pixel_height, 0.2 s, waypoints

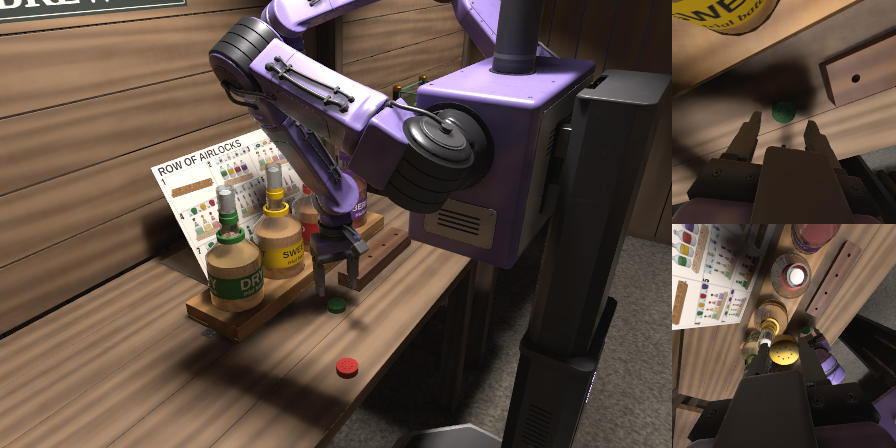R -95 305 1023, 1 100 0, 100 -1 4, 40. L -7 610 885, 0 100 0, 93 0 37, 62. Base. Camera 671, -1 46 89, 100 1 0

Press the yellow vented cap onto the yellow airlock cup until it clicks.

R271138349499500501460 L335283062 B500500500
